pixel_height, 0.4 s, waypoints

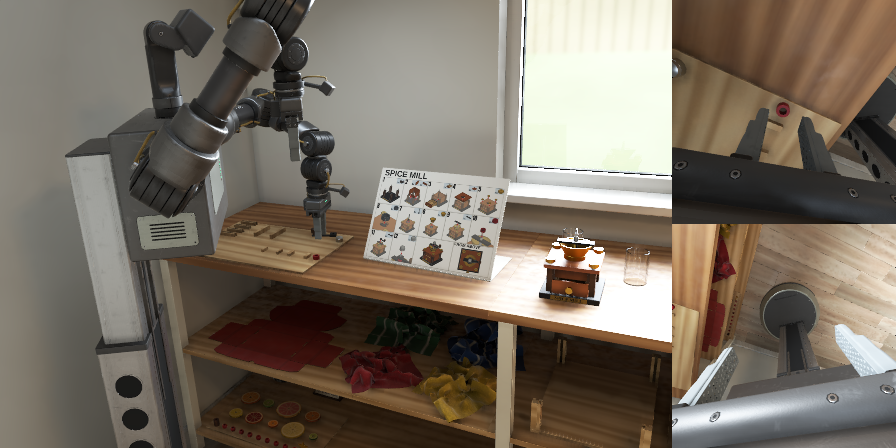R -111 288 1364, 0 100 0, 9 0 -100, 110. L -91 659 1837, -1 100 0, -29 -1 -96, 35. Base. Camera 755, -2 33 95, 100 6 0

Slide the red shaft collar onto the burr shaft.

R294149468 L313237079500502500500 B500500500
